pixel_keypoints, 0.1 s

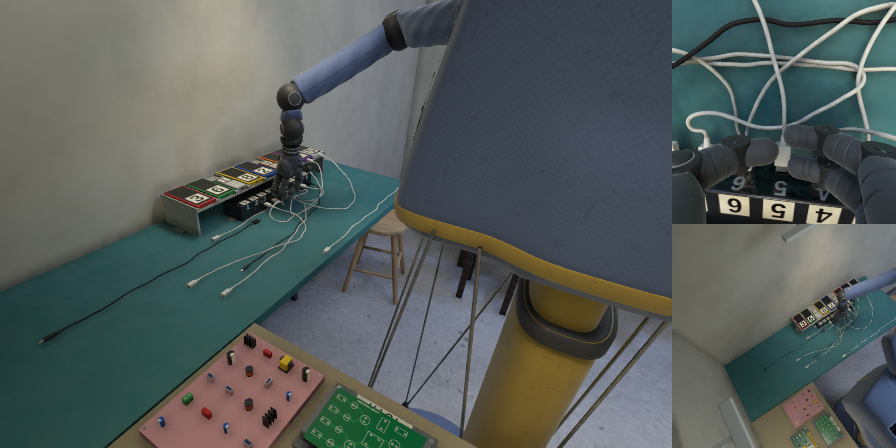R -176 -101 1368, -12 80 59, -53 45 -72, 6, tips 0 -17 158, 15 9 161, -15 14 160. Base. Camera 629, 5 -87 -49

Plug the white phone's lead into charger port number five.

R451415503452457500450459505t500512493i500489494m500489495
